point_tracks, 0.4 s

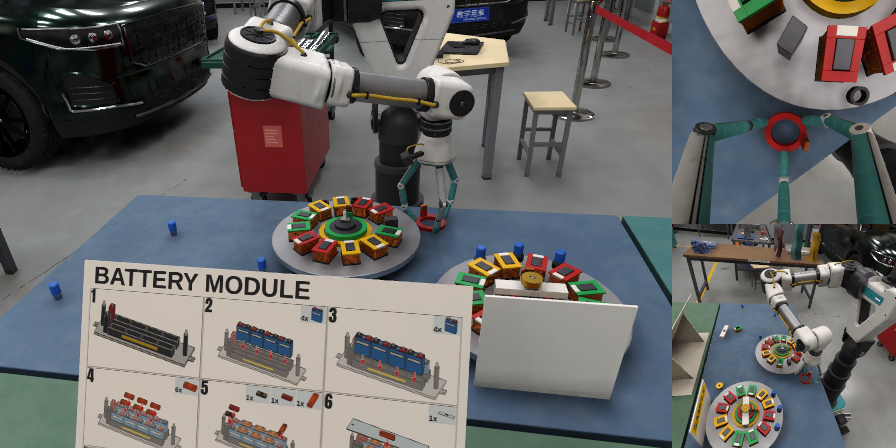R 208 -7 1132, 4 86 50, -13 -49 86, 59, tips 0 -34 198, 33 19 199, -31 18 199. Base. Camera 573, -4 -87 -49
0: (433.0, 169.7, 1.072)
1: (435.5, 229.0, 1.098)
2: (425.1, 211.5, 1.166)
3: (0.000, -0.034, 0.198)
4: (0.033, 0.019, 0.199)
5: (-0.031, 0.018, 0.199)
base: (0.000, 0.000, 0.000)

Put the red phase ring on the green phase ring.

0: (429.8, 151.1, 1.046)
1: (431.1, 210.7, 1.078)
2: (423.5, 196.9, 1.133)
3: (0.000, -0.023, 0.196)
4: (0.016, 0.008, 0.195)
5: (-0.017, 0.011, 0.196)
